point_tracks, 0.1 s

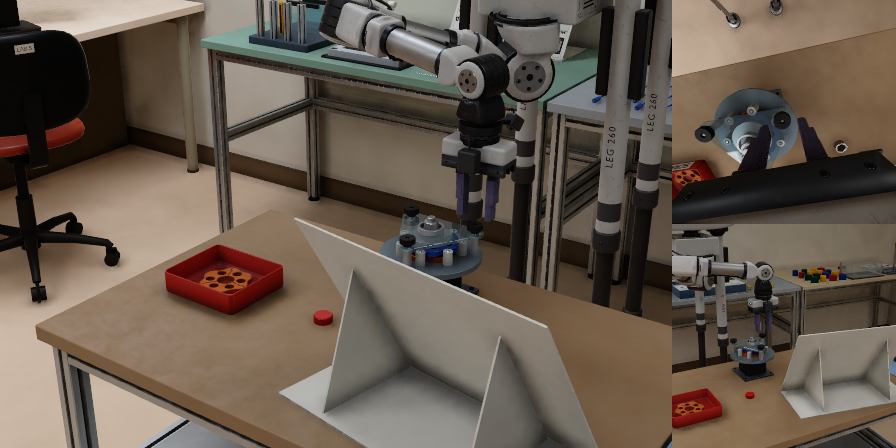R 230 -23 1651, 1 92 40, 82 22 -53, 38. Base. Camera 1591, -1 -92 -40
0: (478.7, 139.5, 1.603)
1: (459.6, 205.4, 1.667)
2: (491.5, 212.9, 1.636)
base: (0.000, 0.000, 0.000)

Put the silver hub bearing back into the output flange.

0: (480.7, 140.0, 1.579)
1: (457.3, 208.1, 1.638)
2: (498.3, 212.9, 1.618)
